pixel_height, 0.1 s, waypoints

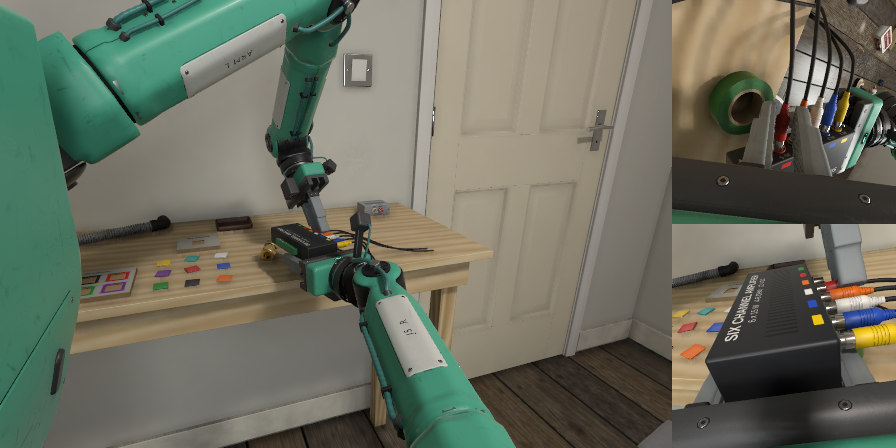R -53 277 669, -56 7 82, 83 1 56, 60. L -29 250 742, 35 78 -52, 45 -62 -64, 15. Camera 324, 0 31 95, 100 0 0

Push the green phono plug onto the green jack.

R305255048500500500490 L318224082499500500500
